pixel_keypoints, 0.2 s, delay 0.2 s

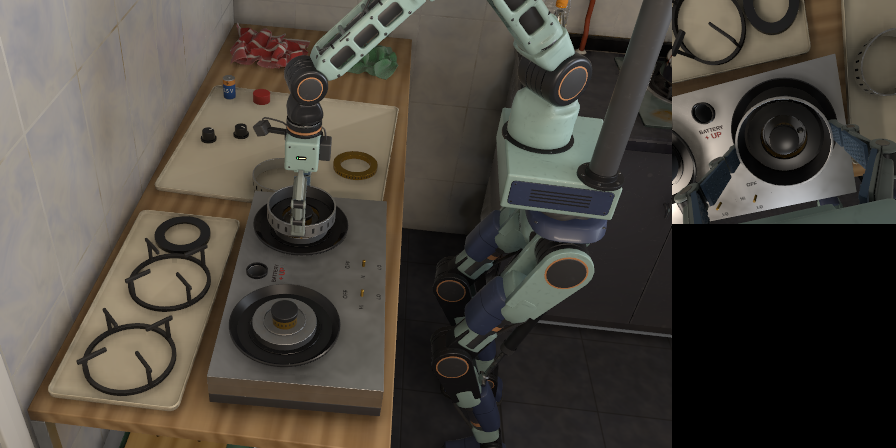R -69 -27 1403, -6 78 62, 5 -62 78, 132. Base. Camera 1785, 5 -78 -62

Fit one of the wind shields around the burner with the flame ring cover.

R466408505461518507467452502 B500500500
